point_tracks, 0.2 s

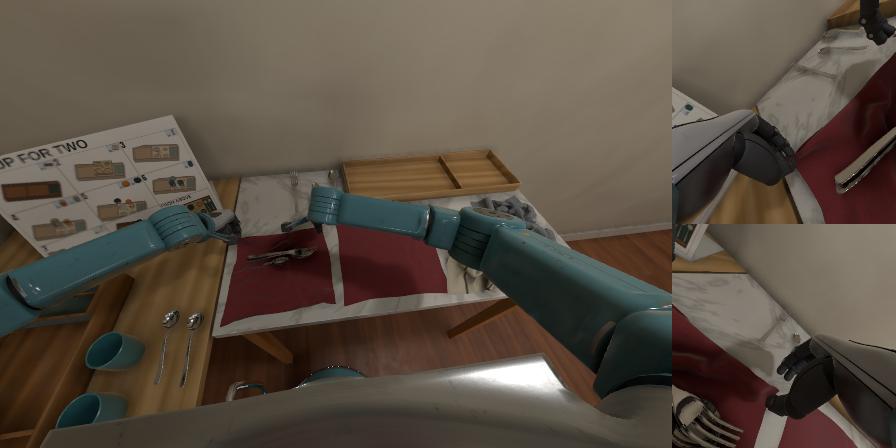R -53 -3 653, -1 58 81, -16 -80 57, 34, tips 15 23 124, 21 71 125, 4 72 125. L -285 42 635, 3 60 80, 8 79 -60, 0, tips 16 -42 121, 21 -56 123, 4 -57 124. Base. Camera 1402, 0 -61 -79
0: (313.9, 193.8, 0.556)
1: (317.7, 229.6, 0.638)
2: (315.6, 215.0, 0.668)
3: (0.015, 0.023, 0.124)
4: (0.021, 0.071, 0.125)
5: (0.004, 0.072, 0.125)
10: (215.5, 210.2, 0.539)
11: (233.9, 240.6, 0.629)
12: (235.2, 234.8, 0.641)
13: (0.016, -0.042, 0.121)
14: (0.021, -0.056, 0.123)
15: (0.004, -0.057, 0.124)
base: (0.000, 0.000, 0.000)

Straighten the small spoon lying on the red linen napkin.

0: (309.3, 194.9, 0.539)
1: (313.6, 231.0, 0.624)
2: (310.7, 213.9, 0.655)
3: (0.015, 0.020, 0.124)
4: (0.021, 0.075, 0.125)
5: (0.004, 0.075, 0.125)
10: (214.4, 210.5, 0.539)
11: (233.5, 240.9, 0.629)
12: (235.2, 234.9, 0.641)
13: (0.016, -0.044, 0.121)
14: (0.021, -0.053, 0.123)
